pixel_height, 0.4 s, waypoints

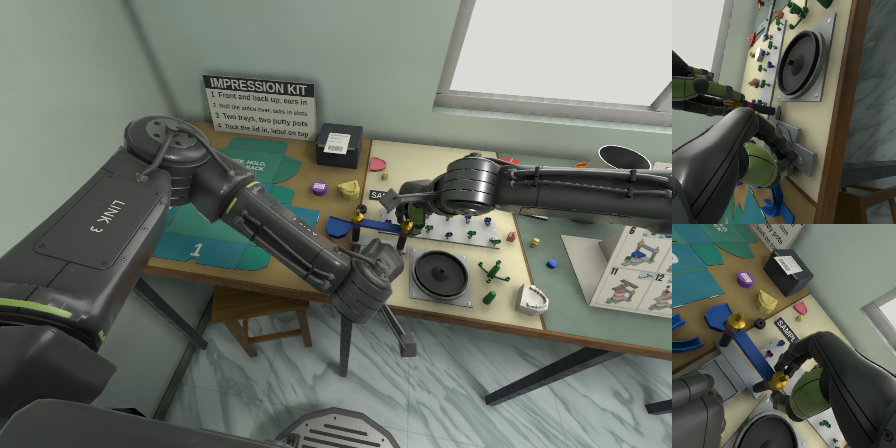R 147 467 384, 1 100 -2, -16 2 99, 23, tips 13 27 123, 24 66 125, 6 65 125, -10 42 57, -22 41 51. L 68 533 303, -26 90 34, -76 2 -65, 0, tips 12 -40 123, 23 -45 122, 7 -52 124, -10 -41 61, -22 -40 55. Base. Camera 561, 0 77 64, 100 0 0

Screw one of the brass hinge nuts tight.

R407223094500435501502t501500500i499501500m500501500r500500504l501499504 L366280016498500502500t501497499i503492503m500501500r500500500l501500500 B500500500
